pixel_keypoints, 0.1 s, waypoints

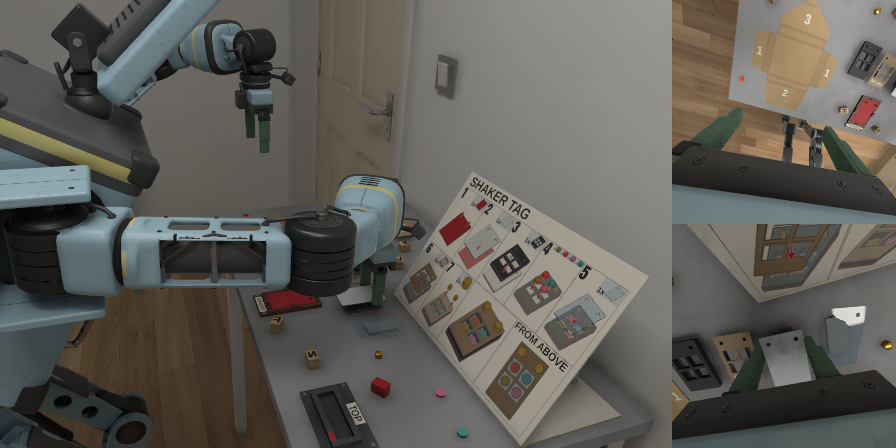R 71 133 1082, -4 90 43, 31 42 -85, 56. L -182 -196 1242, -4 90 43, 39 41 -83, 110. Base. Camera 622, 4 -90 -43

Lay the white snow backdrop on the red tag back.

R530504492520570491532598495 L420295500
